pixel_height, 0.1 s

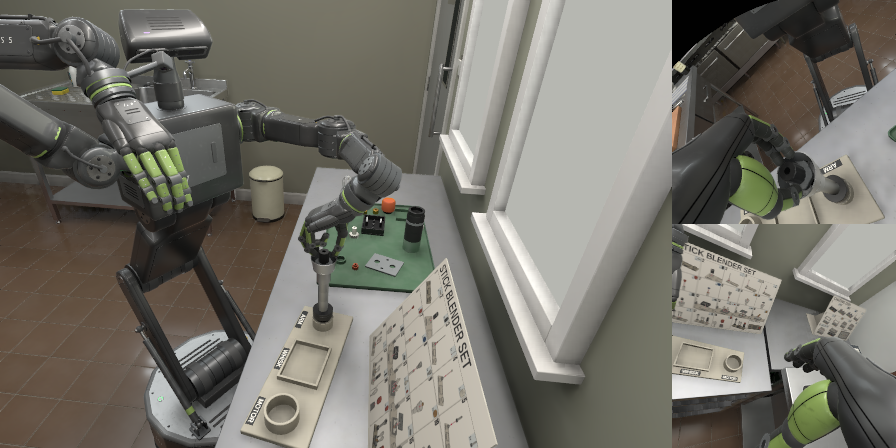R -264 279 563, 0 100 0, 78 0 -63, 96, tips 15 -12 123, 21 106 124, 4 106 125, -13 107 122, -28 104 102. L -7 487 710, 0 100 0, 98 -1 -22, 29, tips 15 -25 125, 24 -69 126, 6 -69 125, -9 -40 66, -22 -39 60. Base. Camera 721, 2 51 86, 100 -3 0

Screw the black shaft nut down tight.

R162188443500500500500 L324249234500466500499t499500500i500500500m500500500r500500500l500500500 B500500500
